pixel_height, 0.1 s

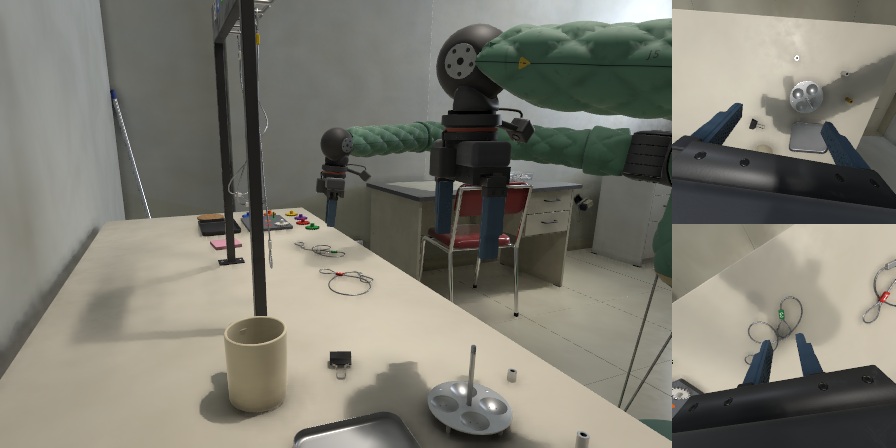R -17 259 1133, -9 100 -4, 13 -2 -99, 33. L 165 140 527, 0 100 0, 19 0 -98, 110. Camera 351, 0 23 97, 100 0 0

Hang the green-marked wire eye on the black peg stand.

R330230063504502491500 L462235211
